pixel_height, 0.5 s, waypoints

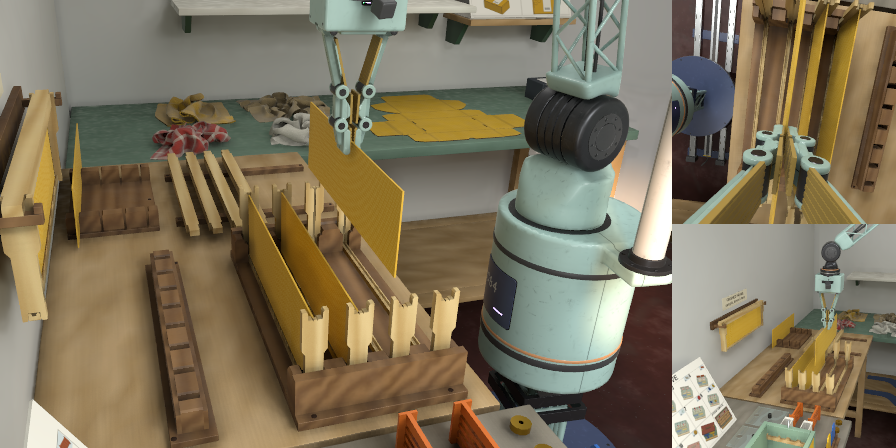R 31 313 977, -2 100 1, -95 -1 -31, 2. Base. Camera 621, 2 42 91, 100 -4 0

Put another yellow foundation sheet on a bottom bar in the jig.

R352206197499500498498 B500500500
